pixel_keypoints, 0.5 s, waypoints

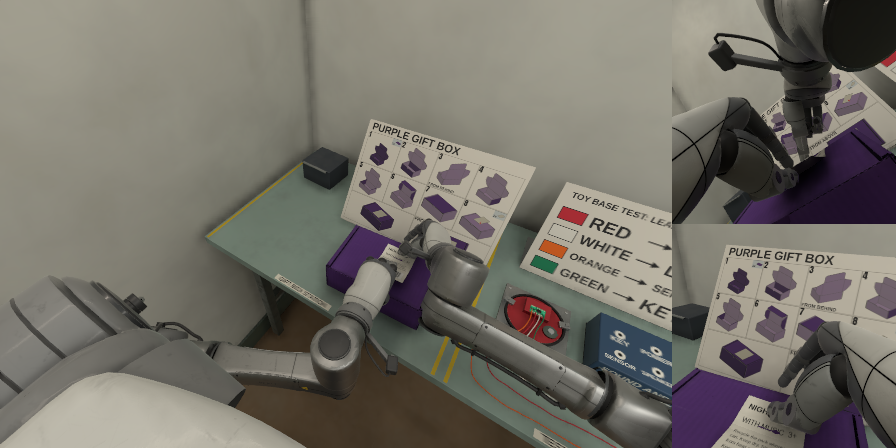R 168 50 723, -37 28 89, 50 -75 44, 10, tips 15 32 134, 16 69 136, 7 47 80, -11 44 71. L 112 108 651, 32 -2 95, -31 94 12, 0, tips 17 -41 134, 18 -60 135, 7 -48 67, -11 -46 61. Base. Head 33 46. Camera 659, 0 -70 -72

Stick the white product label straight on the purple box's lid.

R602512505566539503572522507t499496501i500500500m500500500r500500500 L539592492548582494552566493t499507500i499495500m500501509r500502510 B500500500
